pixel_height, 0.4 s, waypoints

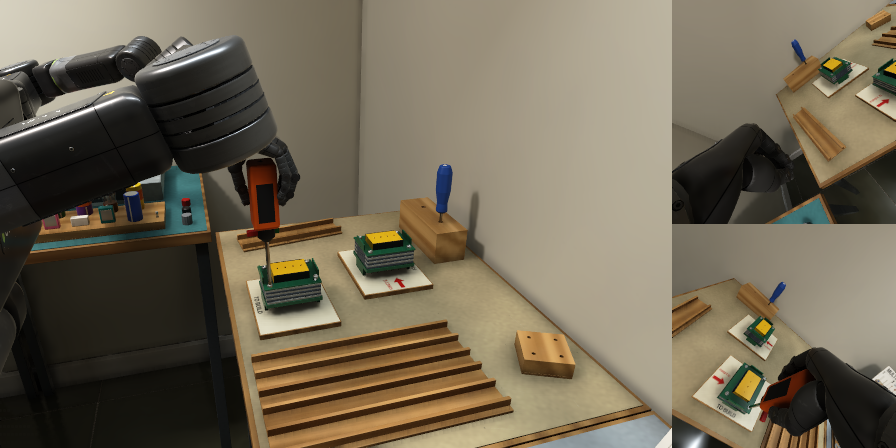R -116 303 761, 1 100 -5, 96 1 29, 36, tips 15 21 124, 21 71 125, 3 72 125, -13 72 122, -28 68 109. L -283 326 1074, 1 100 0, -96 1 -29, 0, tips 14 -41 125, 21 -51 126, 4 -52 125, -13 -51 122, -27 -53 109. Base. Camera 529, 0 42 91, 100 0 0

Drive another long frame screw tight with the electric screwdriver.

R262198220500500501485t502539485i500478493m501488496r500494499l500500500 L205151202500500500500t501497499i500500500r500501500l500500500 B500500500
